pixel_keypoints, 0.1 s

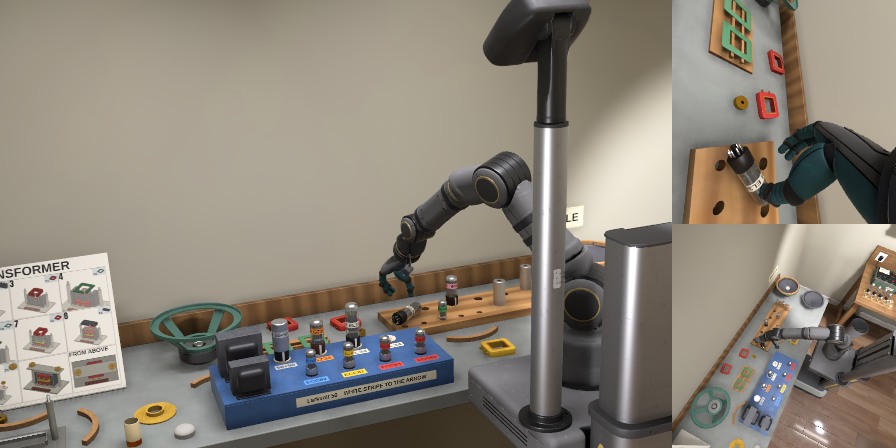R 154 164 1913, 33 82 47, -79 -3 61, 44, tips 13 11 104, 18 67 105, 3 68 105. Base. Camera 793, -5 -96 -28

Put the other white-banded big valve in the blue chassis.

R556529510576599502554595502t500500500i500500500m500500499 B500500500
